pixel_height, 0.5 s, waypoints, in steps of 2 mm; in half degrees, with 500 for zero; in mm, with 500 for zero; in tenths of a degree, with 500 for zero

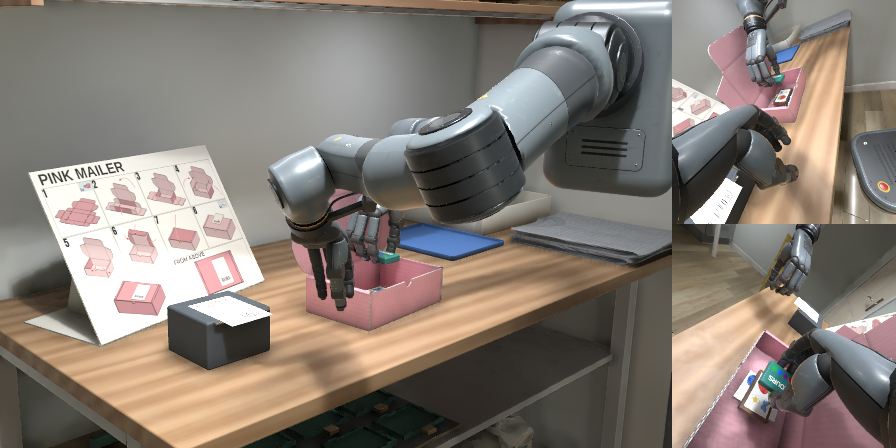R 86 383 1405, 1 100 0, -69 1 -72, 35, tips 17 19 123, 26 71 125, 6 71 125, -15 70 121. L 14 378 1142, 18 98 -1, -8 0 -100, 31, tips 17 -23 124, 26 -71 125, 6 -71 125, -15 -71 121. Base. Camera 1292, 0 23 97, 100 -1 0

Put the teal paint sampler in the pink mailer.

R379277429500500500485t501513498i499494499m500496499r500498500 L341293457500500500499t500500500i500500500m500500500r500500500 B500500500
